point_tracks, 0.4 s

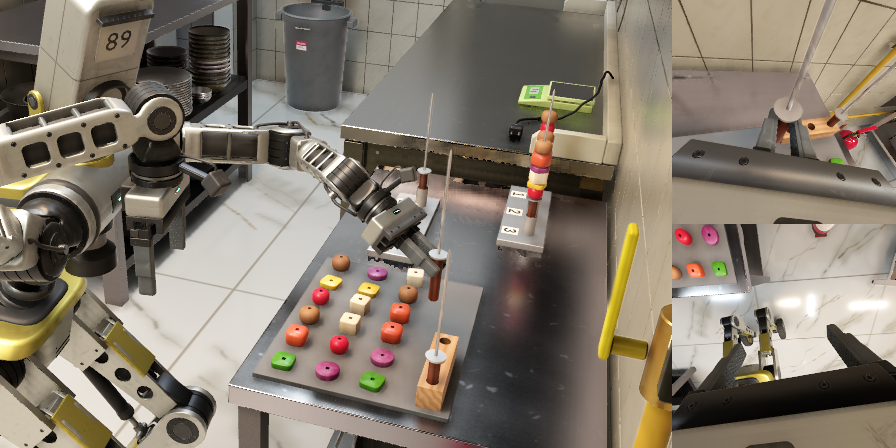R -228 50 1043, -5 89 46, -14 45 -88, 110. L 164 68 1298, 69 69 -24, -60 35 -72, 17. Base. Camera 812, 5 -89 -46
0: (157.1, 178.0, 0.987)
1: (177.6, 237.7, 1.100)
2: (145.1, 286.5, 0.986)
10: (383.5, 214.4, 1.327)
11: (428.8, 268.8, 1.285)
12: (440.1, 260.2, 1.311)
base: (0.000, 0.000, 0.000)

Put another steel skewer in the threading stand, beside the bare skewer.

0: (157.2, 177.9, 0.988)
1: (177.7, 237.7, 1.100)
2: (145.2, 286.4, 0.986)
10: (374.5, 194.6, 1.410)
11: (422.3, 241.8, 1.379)
12: (429.2, 235.0, 1.403)
